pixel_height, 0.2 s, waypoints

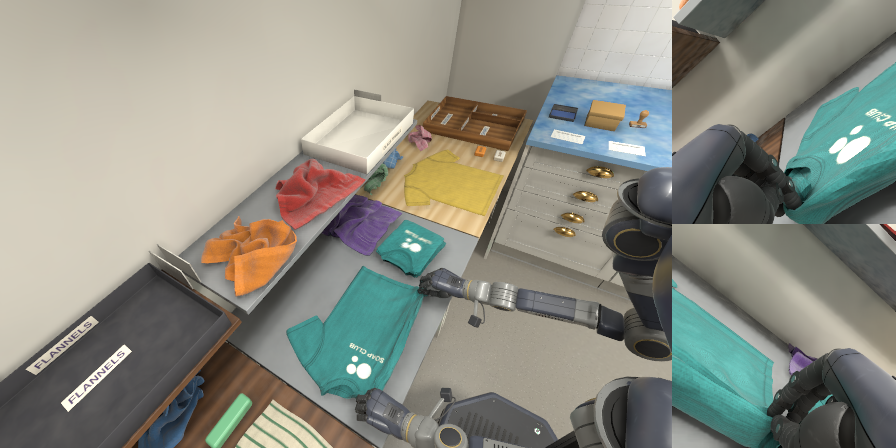R 213 934 593, -44 85 29, -72 -53 46, 0, tips 17 49 120, 23 59 126, 5 55 125, -12 50 122, -28 52 109. L 5 935 271, -45 85 29, 71 53 -46, 0, tips 13 -66 113, 20 -45 122, 4 -49 122, -13 -49 122, -28 -51 109. Base. Camera 978, -6 71 70, 100 8 0

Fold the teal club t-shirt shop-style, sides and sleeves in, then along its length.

R429295034t503524486i497478490m500491496r500501500l500500500 L373407033500500500500t505494496i500509495m501504498r500499500l500499500 B500500500
